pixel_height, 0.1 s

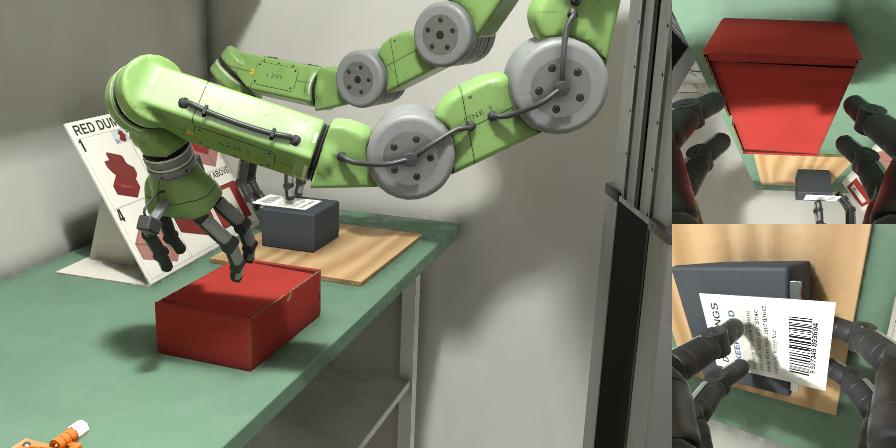R -111 394 1618, 31 94 -14, -86 34 37, 59, tips 18 -37 147, 18 38 146, -18 37 146, -18 -38 147. L -168 349 1082, 19 90 39, -92 2 40, 90, tips 18 53 147, 18 -53 147, -18 -53 146, -18 53 147. Base. Camera 489, 0 27 96, 100 -1 0

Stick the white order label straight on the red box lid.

R275192100500500500493t500503500i500498500m500498500r500503500 L205258140500500500501t500499500i500501500m500501500r500500500 B500500500
